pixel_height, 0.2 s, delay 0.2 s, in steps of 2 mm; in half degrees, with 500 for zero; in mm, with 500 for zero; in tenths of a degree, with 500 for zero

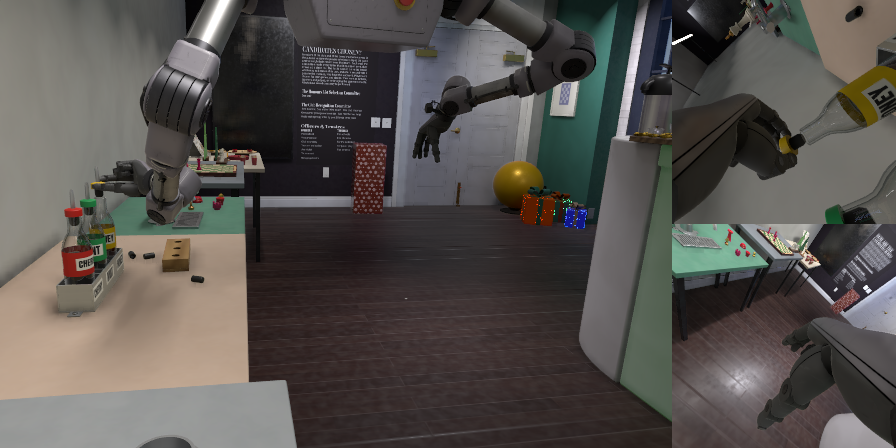R 289 148 1524, 0 100 0, -35 0 94, 96, tips 15 -12 123, 26 105 124, 5 106 125, -16 106 122, -40 102 103. L -548 202 1140, -98 2 -18, 18 2 -98, 19, tips 16 -30 124, 22 -69 126, 5 -60 123, -12 -43 56, -28 -40 51. Base. Camera 1188, 1 24 97, 100 -3 0

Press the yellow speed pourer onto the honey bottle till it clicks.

R426156520 L101193482508500500486t507460479i497531487m500511495r500500500l500500500 B500500500
